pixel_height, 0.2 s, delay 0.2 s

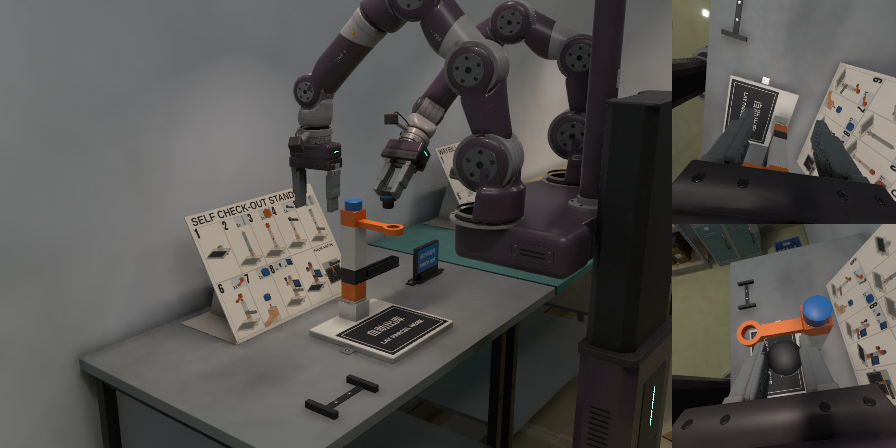R 110 364 1558, -46 71 -54, -76 0 64, 36. L -44 352 1402, 0 100 -1, -84 0 55, 67. Base. Camera 676, 0 27 96, 100 1 0

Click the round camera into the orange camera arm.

R388190312500499500464 L315202324
